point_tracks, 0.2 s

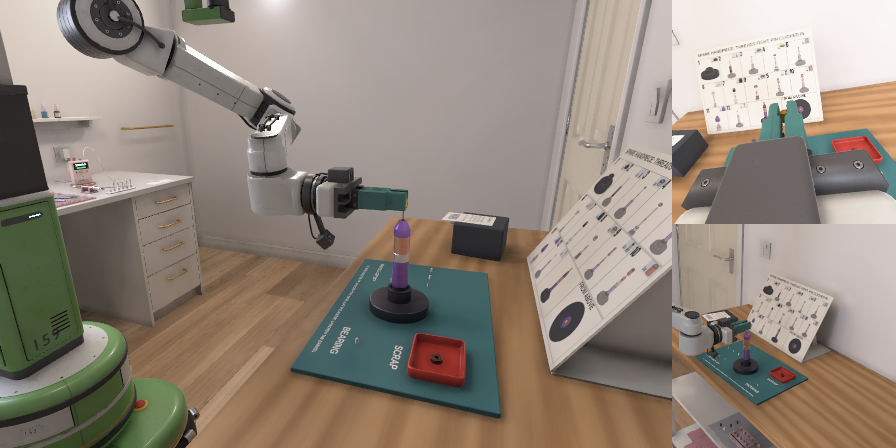R 99 -37 606, 95 9 -31, -32 28 -90, 8. Base. Camera 340, 0 -96 -29
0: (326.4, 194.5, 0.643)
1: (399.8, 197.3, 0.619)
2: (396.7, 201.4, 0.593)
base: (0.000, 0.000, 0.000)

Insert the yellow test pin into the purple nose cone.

0: (326.5, 199.4, 0.646)
1: (399.2, 203.0, 0.618)
2: (397.1, 206.0, 0.600)
